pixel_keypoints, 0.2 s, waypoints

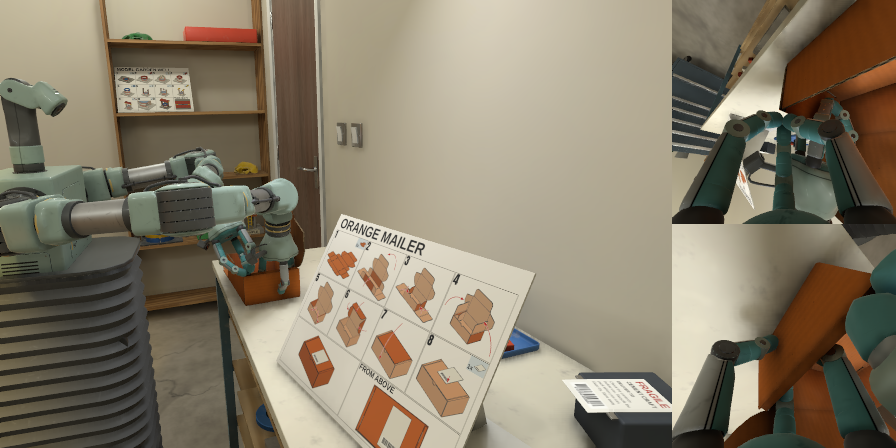R -142 154 1184, -3 91 42, -39 -40 83, 4, tips 0 -15 145, 6 5 143, -5 5 142. L -214 108 1134, 48 86 -17, 5 17 98, 2, tips 0 7 145, 9 -5 146, -9 -5 146. Base. Camera 451, -2 -97 -23

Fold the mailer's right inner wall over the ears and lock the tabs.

R442528501445596498441587504t500519489i480487483m519487484 L388506502411571505409570499t500504502i500501500m500500501 B500500500
